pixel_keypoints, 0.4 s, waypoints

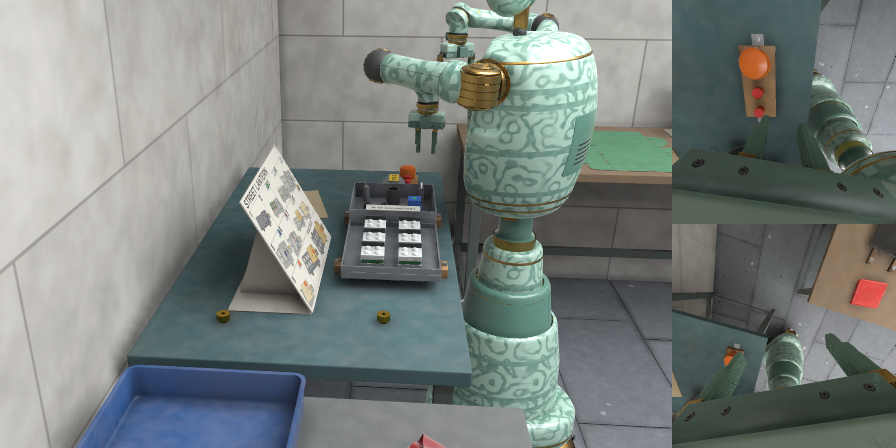R 418 -515 2468, -1 92 39, 91 -16 39, 110. L 288 -240 2248, 1 92 38, 96 10 -28, 38. Base. Camera 792, 0 -92 -39

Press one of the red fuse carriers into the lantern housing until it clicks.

R619229500 L573357520580411523562410518 B500500500
